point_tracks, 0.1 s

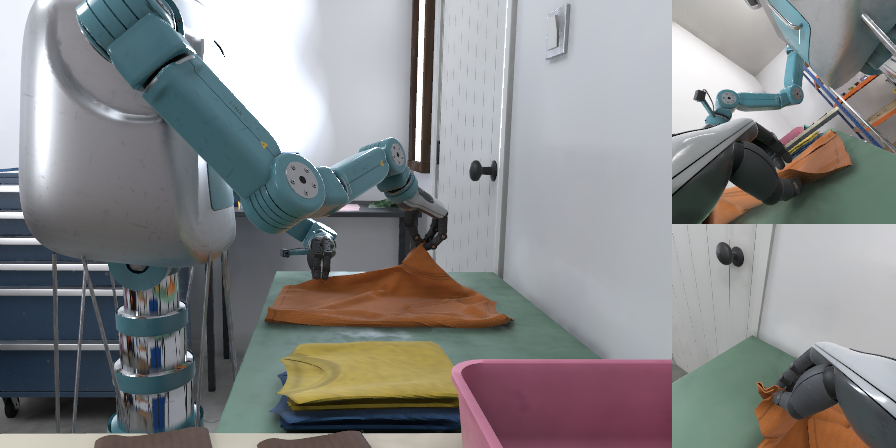R 172 37 1153, -7 83 55, 99 0 12, 0, tips 14 43 122, 20 56 125, 3 54 124. L -36 115 1179, 1 75 -66, -15 65 74, 24, tips 15 -27 124, 21 -66 125, 4 -67 125. Base. Camera 1097, 1 -99 -15
0: (428.7, 190.4, 1.087)
1: (414.7, 241.4, 1.152)
2: (424.3, 241.4, 1.154)
3: (0.014, 0.043, 0.122)
4: (0.020, 0.056, 0.125)
5: (0.003, 0.054, 0.124)
10: (318.2, 234.2, 1.258)
11: (316.3, 284.5, 1.195)
12: (319.2, 272.1, 1.162)
13: (0.015, -0.027, 0.124)
14: (0.021, -0.066, 0.125)
15: (0.004, -0.067, 0.125)
base: (0.000, 0.000, 0.000)

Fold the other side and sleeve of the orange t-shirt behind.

0: (428.7, 190.5, 1.087)
1: (414.7, 241.5, 1.152)
2: (424.3, 241.4, 1.154)
3: (0.019, 0.072, 0.107)
4: (0.020, 0.033, 0.114)
5: (0.004, 0.045, 0.119)
10: (312.6, 234.0, 1.260)
11: (310.5, 284.1, 1.197)
12: (313.1, 271.9, 1.165)
13: (0.015, -0.026, 0.124)
14: (0.022, -0.066, 0.125)
